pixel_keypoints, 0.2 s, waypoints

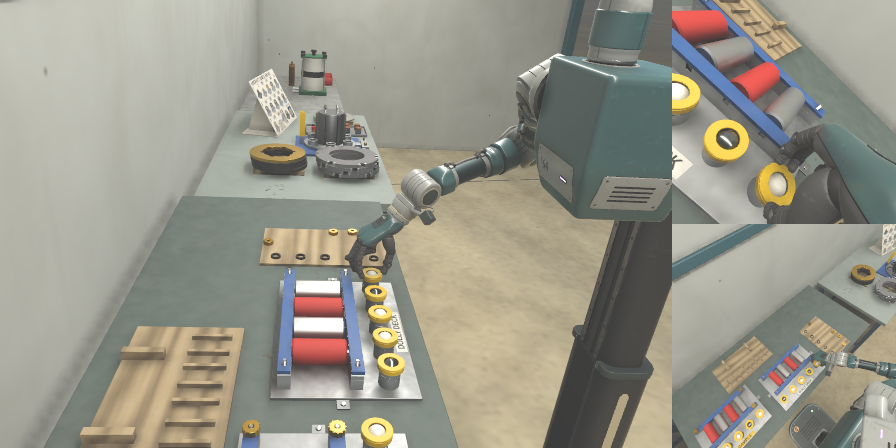R 87 109 1266, -4 91 41, -98 5 -21, 41, tips 15 20 124, 25 76 126, 6 76 125, -10 41 61, -21 40 55. Base. Camera 693, 5 -90 -42

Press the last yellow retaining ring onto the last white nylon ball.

R539499500543566498528568501t503526493i497486497m500488496r500500498l500500499 B500500500
